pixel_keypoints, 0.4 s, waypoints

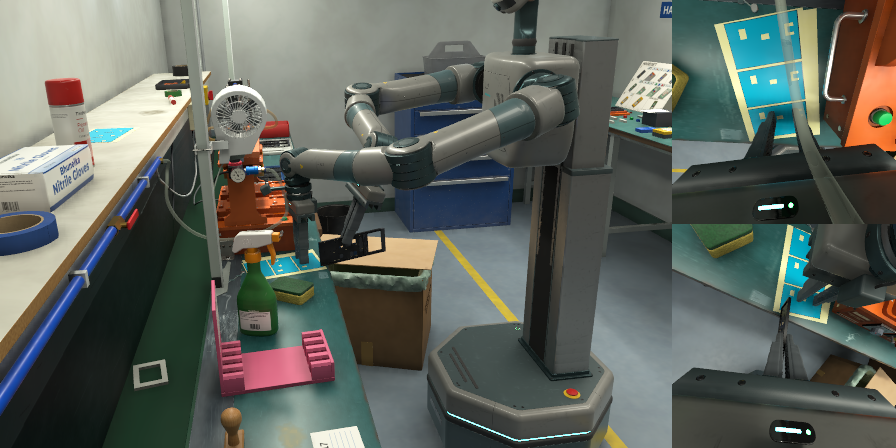R 27 37 1587, -33 87 36, -36 -47 81, 5. L -91 87 1624, 3 94 33, -32 -30 90, 31. Base. Camera 632, -3 -94 -33

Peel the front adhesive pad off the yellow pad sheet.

R523455497508518499506513495 L463488501463545504469557499 B500500500
